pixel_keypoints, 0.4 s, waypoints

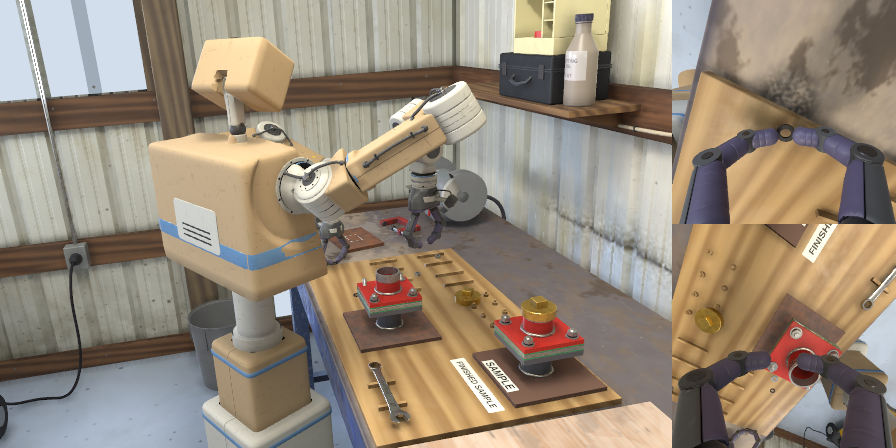R 209 52 1380, 6 95 32, -75 26 -61, 24, tips 0 -21 130, 0 20 130. L -5 129 1888, 7 95 31, 75 -26 61, 13, tips 0 17 130, 0 -13 131. Base. Camera 740, -7 -95 -32

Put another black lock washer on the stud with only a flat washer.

R586459500594527502580537498t500500500i500500500 L494493495499544493495546497t500494497i500508495 B500500500
